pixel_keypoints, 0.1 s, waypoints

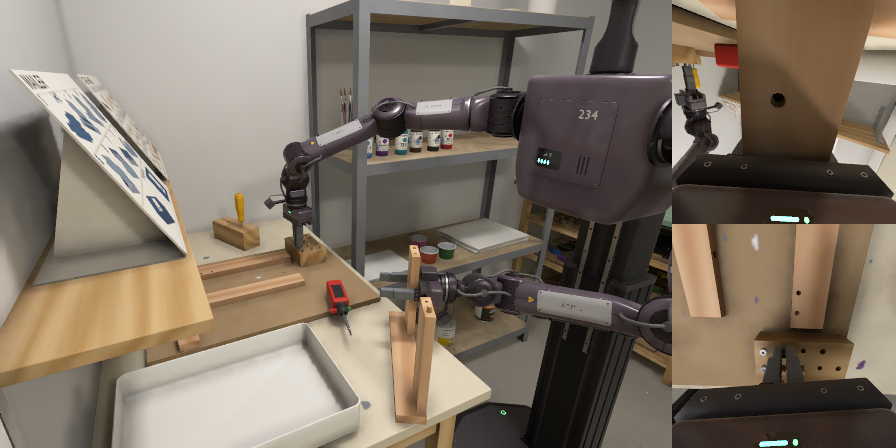R -120 59 1217, 1 93 35, -54 -29 79, 6. L 112 139 874, -100 -4 8, -9 36 -93, 59. Base. Camera 574, -1 -93 -36

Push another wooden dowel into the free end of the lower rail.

R460469496463524500461521494 L600593500548600506547577495 B500500500
